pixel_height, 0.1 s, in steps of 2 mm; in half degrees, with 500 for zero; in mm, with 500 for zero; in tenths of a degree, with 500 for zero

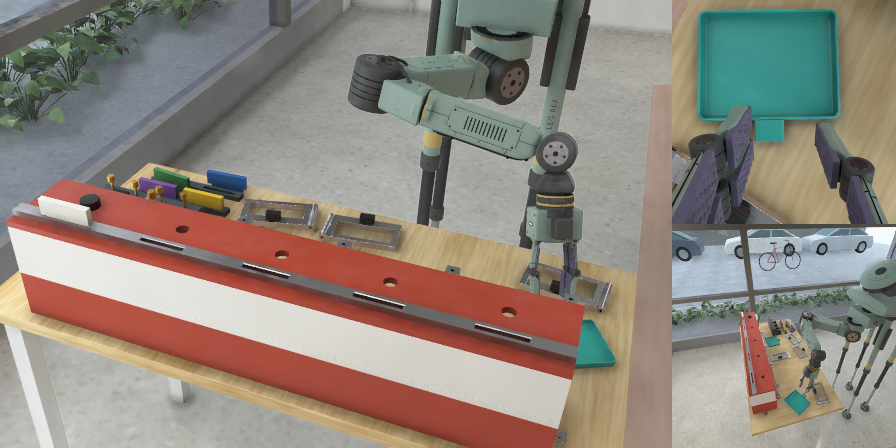R 406 846 1046, 3 91 -41, -100 0 -9, 46. Base. Camera 1679, 1 56 83, 100 -2 0

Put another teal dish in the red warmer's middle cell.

R557290414500497499500 B500500500
